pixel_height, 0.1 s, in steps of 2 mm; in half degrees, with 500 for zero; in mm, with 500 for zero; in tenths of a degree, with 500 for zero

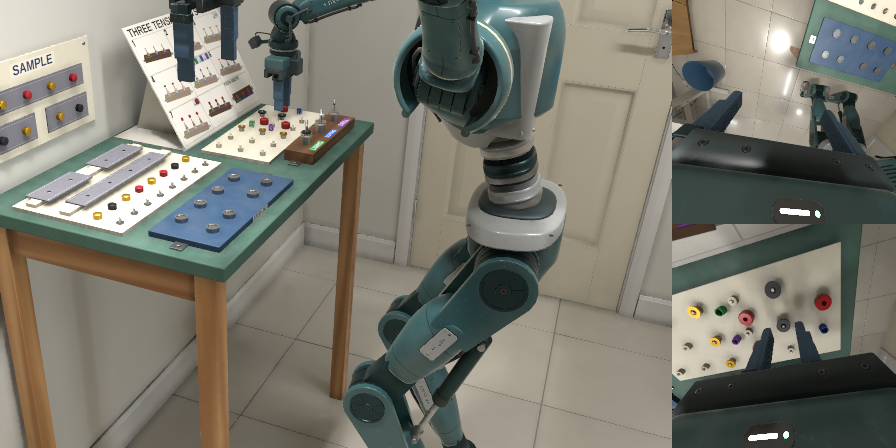R -101 557 1721, 0 100 0, 35 0 94, 31. L -155 261 969, 0 100 0, 32 0 95, 110. Base. Camera 1466, 2 45 89, 100 -5 0

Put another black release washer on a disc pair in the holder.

R281106450 B500500500
